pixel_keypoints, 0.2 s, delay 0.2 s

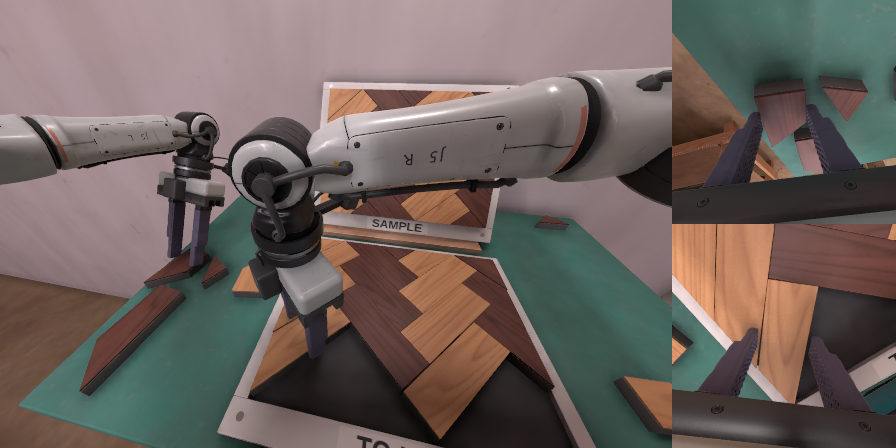R -48 157 340, 0 80 60, 57 49 -66, 61. L -320 67 476, -19 97 15, 93 23 -30, 53. Base. Camera 374, 0 -80 -60

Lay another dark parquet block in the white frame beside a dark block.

R459566479455618484482682482 L353455486358546490338534484 B500500500
